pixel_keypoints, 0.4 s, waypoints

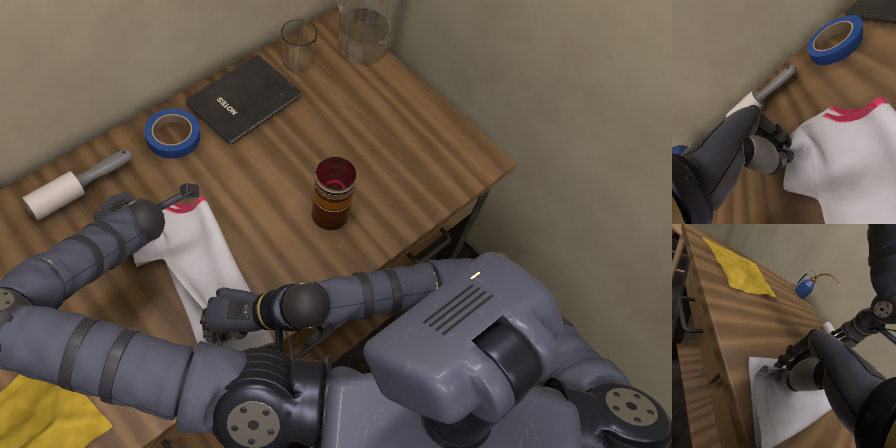R -204 195 1221, -29 41 86, -95 -24 -20, 0, tips 16 41 125, 23 54 126, 3 48 126, -13 47 122, -28 49 109. L -381 14 1321, -9 50 86, 63 70 -34, 0, tips 14 -36 124, 22 -48 125, 4 -42 123, -13 -47 121, -28 -49 109. Camera 1200, 9 -51 -86

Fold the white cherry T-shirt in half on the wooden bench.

R393632501389665501375661500t502520492i498487495m501494497r500500500l500500500 L288454501302510501296499501t503484494i498509496m500500499r500500500l500500500
